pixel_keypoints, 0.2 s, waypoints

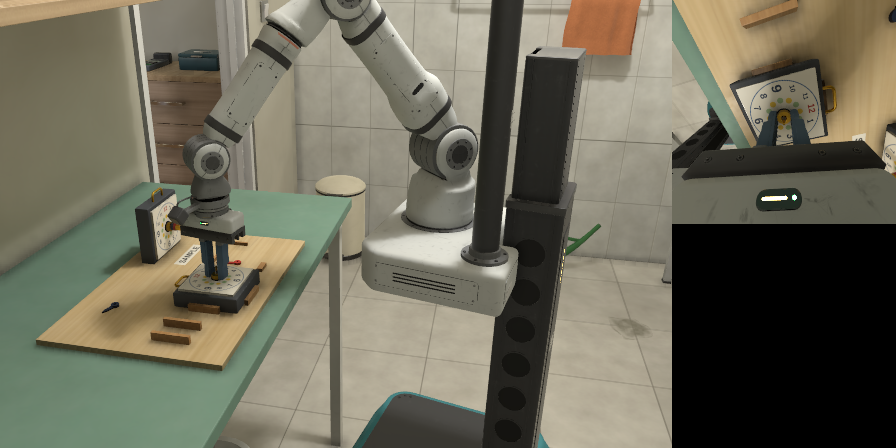R -226 88 1232, 1 92 39, -92 -15 37, 18. Camera 626, -1 -92 -39

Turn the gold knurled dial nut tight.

R375480500392572498370565502
